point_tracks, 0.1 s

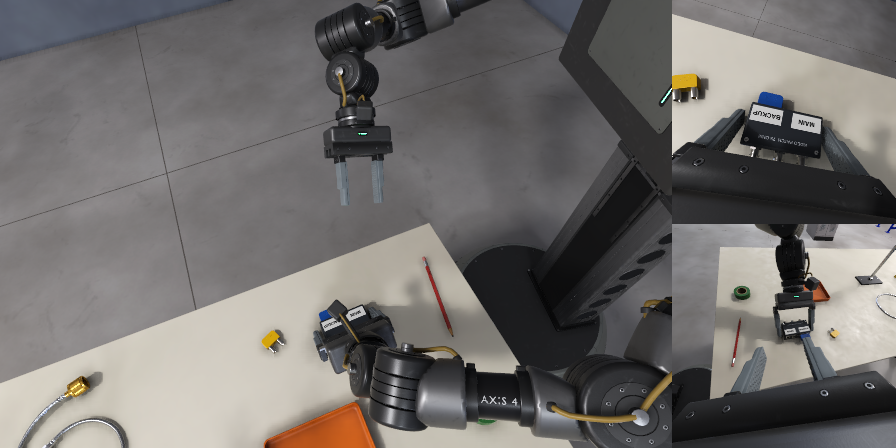R 45 -46 742, 8 100 4, -94 9 -33, 52. L 19 192 800, -21 -8 97, 92 -35 17, 104. Camera 787, -6 -56 -83
0: (355.6, 127.7, 0.737)
1: (379.4, 195.1, 0.754)
2: (341.8, 197.9, 0.730)
10: (362.4, 348.3, 0.683)
11: (374.8, 311.8, 0.811)
12: (314.7, 337.7, 0.790)

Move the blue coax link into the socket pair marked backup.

0: (355.4, 127.7, 0.737)
1: (379.3, 195.2, 0.754)
2: (341.7, 198.0, 0.730)
10: (362.2, 348.5, 0.684)
11: (375.9, 311.4, 0.812)
12: (313.1, 338.5, 0.790)
